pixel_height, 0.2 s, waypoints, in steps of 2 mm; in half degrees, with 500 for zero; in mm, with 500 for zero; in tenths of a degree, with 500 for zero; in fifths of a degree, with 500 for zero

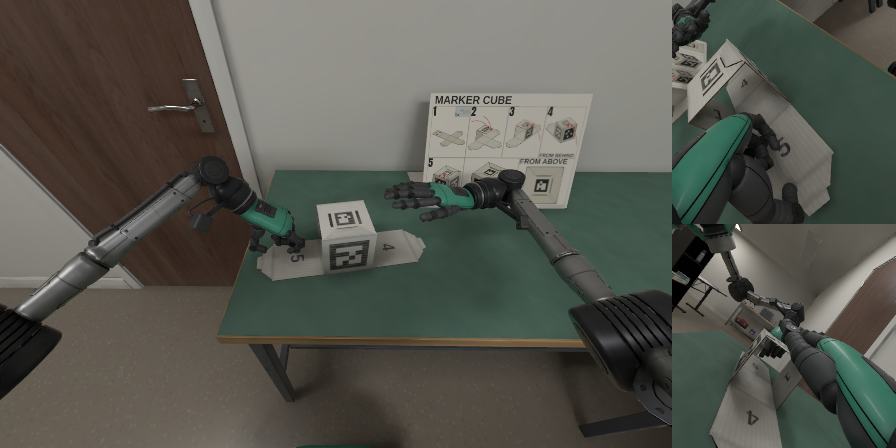R 170 381 391, -68 72 -11, -72 -69 -11, 29, tips 61 101 75, 26 139 102, 4 151 104, -17 140 102, -38 118 90. L -132 430 353, -7 100 -1, -100 -7 1, 27, tips 17 -18 106, 16 -76 107, 6 -44 75, -10 -40 67, -21 -39 60. Base. Head 0 34. Camera 1258, 0 69 72, 100 0 0

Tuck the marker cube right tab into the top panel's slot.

R410227436500500500499t495503499i500503496m500502498r500505496l499505495 L278249416501498492499t500500500i500500500m499500500r500499500l499501501 B500500500 E500500
